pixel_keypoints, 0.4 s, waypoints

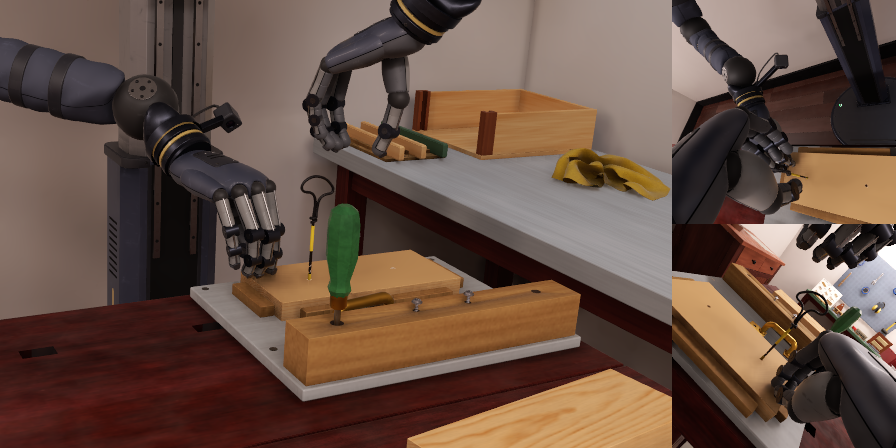R -81 42 1063, 23 97 4, 73 -14 -67, 0, tips 14 46 121, 21 55 125, 4 54 125, -12 57 121, -28 58 110. L 25 -88 1040, -7 95 29, 88 20 -42, 29, tips 15 -24 124, 21 -69 125, 4 -69 125, -13 -69 121, -28 -71 109. Base. Camera 391, 7 -95 -29

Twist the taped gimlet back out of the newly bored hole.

R397397501414563503430559499t501488504i500500500m500501501r500501500l500500500 L500219484504402478480388492t500500501i500500500m500500500r500500500 B500500500
